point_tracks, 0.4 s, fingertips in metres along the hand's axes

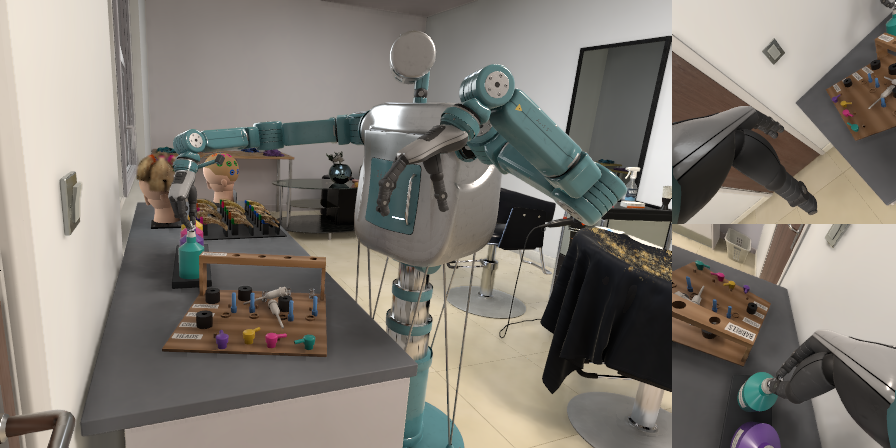R -398 -6 1194, 11 93 35, -24 37 -90, 0, tips 16 37 124, 16 59 125, 7 45 63. L 131 -31 736, -6 97 24, 93 -3 36, 96, tips 15 12 123, 21 -106 124, 4 -106 125. Base. Camera 476, 6 -97 -24
0: (178.3, 178.4, 1.152)
1: (190.8, 219.5, 1.203)
2: (186.8, 222.3, 1.185)
3 thumb: (0.016, 0.037, 0.124)
4 index: (0.016, 0.059, 0.125)
5 middle: (0.007, 0.045, 0.063)
10: (420.2, 131.9, 0.708)
11: (442.0, 204.0, 0.757)
12: (382.1, 205.3, 0.716)
13 thumb: (0.015, 0.012, 0.123)
14 index: (0.021, -0.106, 0.124)
15 middle: (0.004, -0.106, 0.125)
base: (0.000, 0.000, 0.000)

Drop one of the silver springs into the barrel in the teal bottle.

0: (177.8, 180.7, 1.151)
1: (190.2, 221.7, 1.203)
2: (186.2, 224.5, 1.185)
3 thumb: (0.018, 0.047, 0.121)
4 index: (0.018, 0.049, 0.122)
10: (420.2, 131.7, 0.708)
11: (442.0, 203.9, 0.757)
12: (382.1, 205.2, 0.715)
